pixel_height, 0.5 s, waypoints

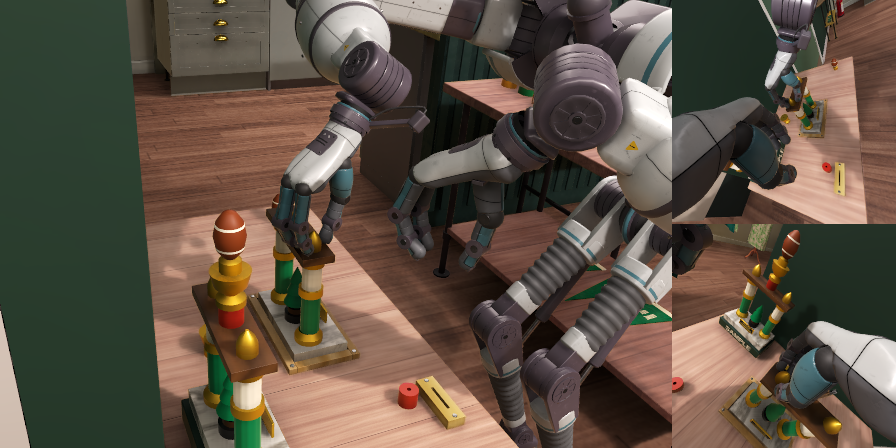R -4 486 876, 0 100 0, -78 0 -63, 21, tips 21 38 153, 33 81 154, 9 78 155. L 158 403 713, 0 100 0, 86 0 -51, 39, tips 22 -28 153, 33 -87 154, 9 -88 154. Base. Camera 698, 3 47 88, 100 -6 0

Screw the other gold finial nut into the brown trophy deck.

R314236211500500500479t503529491i498487497m499488494 L444248295500500500499t500500500i500500500m500500500 B500500500
